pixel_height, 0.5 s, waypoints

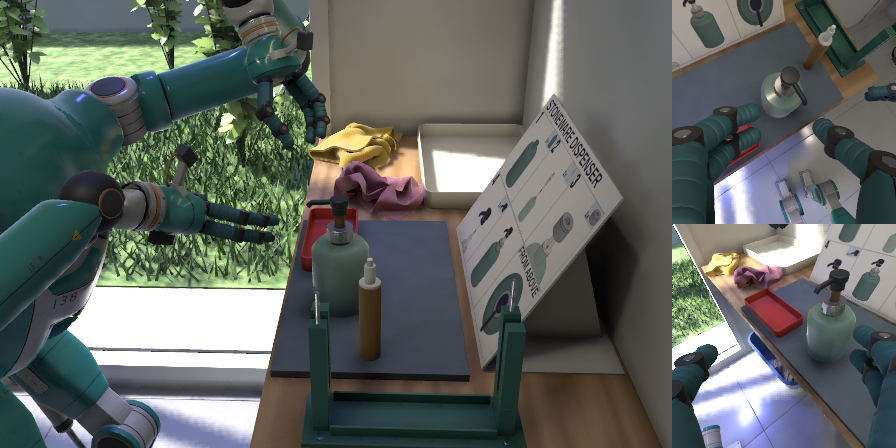R -153 454 932, 55 43 72, 78 5 -62, 116, tips 0 -67 145, 12 66 147, -12 66 147. L -58 382 1050, 37 84 -41, -61 -11 -78, 44, tips 0 34 146, 12 -28 147, -12 -28 147. Base. Camera 651, -1 45 89, 100 2 0

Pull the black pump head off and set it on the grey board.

R286256114500537494500t500500501i500500500m500500500 L320148261521466515497t500497500i500499500m500499500 B500500500
